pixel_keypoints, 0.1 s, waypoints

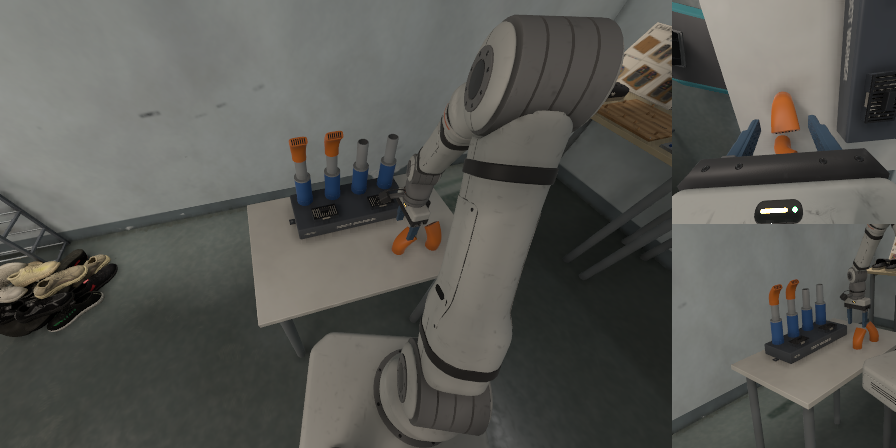R 213 8 790, 1 62 79, -24 -76 60, 68. Base. Camera 753, 0 -62 -79

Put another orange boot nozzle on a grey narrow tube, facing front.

R576465508574521507562490507 B501500500
